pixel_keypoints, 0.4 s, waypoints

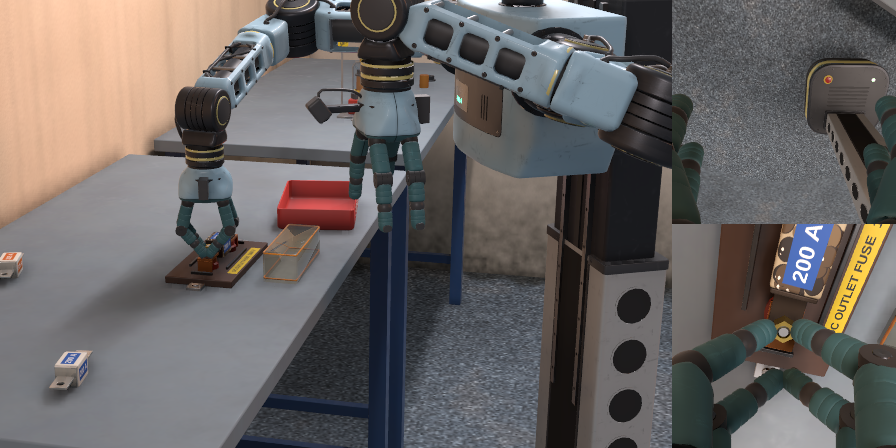R -202 36 1766, 0 95 30, 100 -1 3, 8, tips 19 -12 131, 19 12 130, -19 5 129, -19 -6 128. L 56 -24 1283, 0 95 30, -24 -29 93, 112, tips 19 66 131, 19 -66 131, -19 -66 131, -19 66 131. Base. Camera 1466, 0 -95 -30

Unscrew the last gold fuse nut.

R378421503376533500386528507t500509496i500485493m500491495r500509496 L549313500533444500565491500 B500500500
